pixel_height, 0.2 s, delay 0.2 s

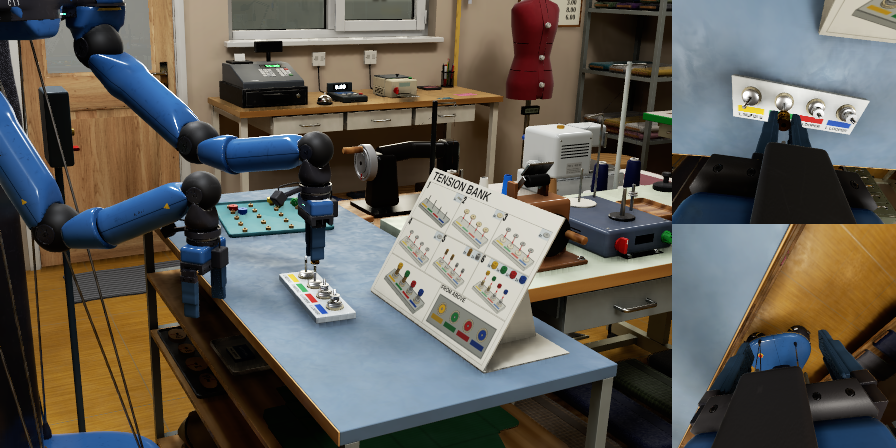R -249 605 1466, 0 100 0, -36 0 -93, 94. L -39 558 1633, 0 100 0, 35 0 -94, 19. Base. Camera 652, 0 29 96, 100 -1 0

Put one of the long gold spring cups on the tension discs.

R205300047 L314254087500500500494 B500500500
